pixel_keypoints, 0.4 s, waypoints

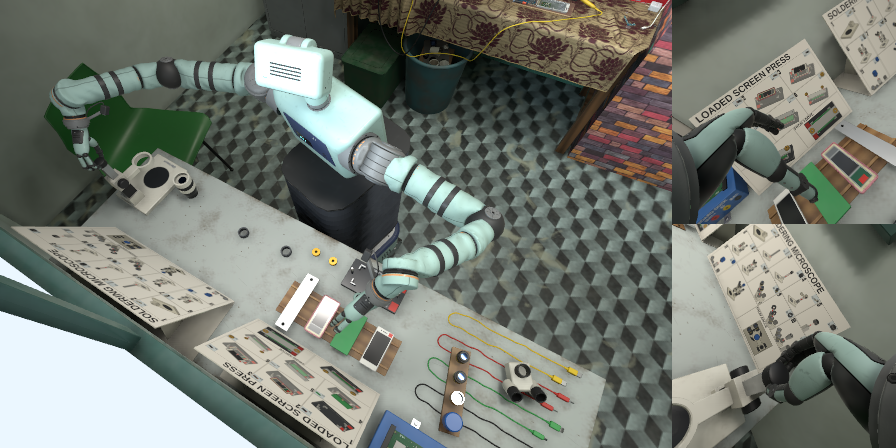R -739 -195 1185, 6 45 89, -8 89 -45, 27, tips 11 20 104, 18 59 105, 4 59 104. L 28 213 937, -20 28 94, 65 -68 34, 81, tips 13 10 103, 18 -89 104, 3 -90 105. Base. Camera 1159, -5 -46 -89

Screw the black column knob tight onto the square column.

R239367501269401494260409505t504520494i499485496m500493498 L523621500 B500500500
